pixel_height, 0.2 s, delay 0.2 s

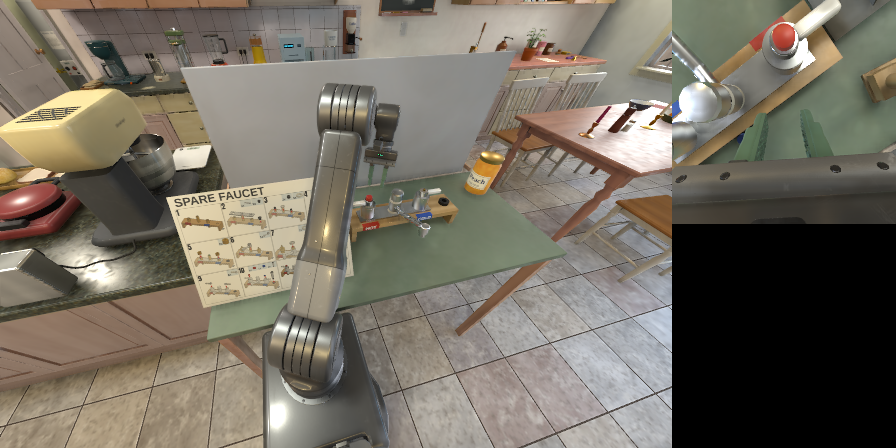R 149 493 692, -9 95 -30, -95 0 31, 35. Base. Head -14 46. Camera 662, 0 72 70, 100 0 0

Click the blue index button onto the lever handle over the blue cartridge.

R385185132500466500500 B500500500
